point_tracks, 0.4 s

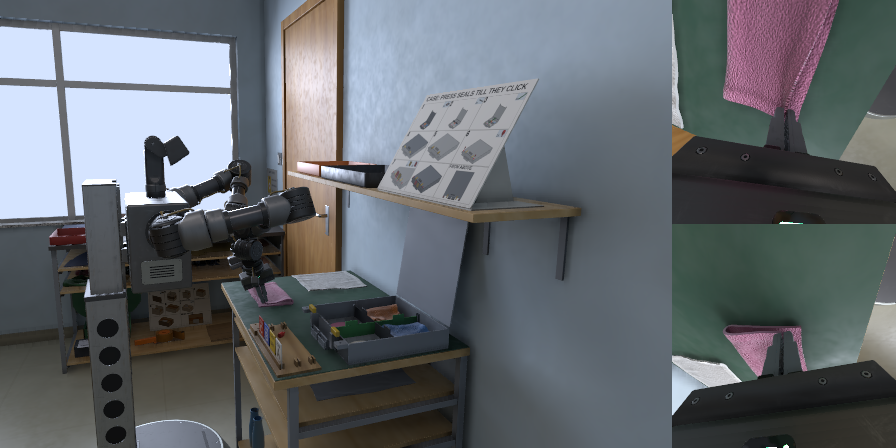R -259 268 1748, 18 87 46, -90 34 -28, 2. L -343 230 1962, 28 94 18, -88 33 -33, 3. Base. Camera 1381, 1 -99 -17
0: (254.0, 270.1, 1.693)
1: (265.6, 296.5, 1.752)
2: (259.8, 298.8, 1.745)
10: (240.2, 252.5, 1.940)
11: (246.9, 281.3, 1.958)
12: (252.3, 279.2, 1.966)
base: (0.000, 0.000, 0.000)

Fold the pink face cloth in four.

0: (254.0, 270.2, 1.692)
1: (269.6, 294.8, 1.756)
2: (255.8, 300.5, 1.741)
10: (240.2, 252.5, 1.940)
11: (243.5, 282.7, 1.953)
12: (255.7, 277.9, 1.970)
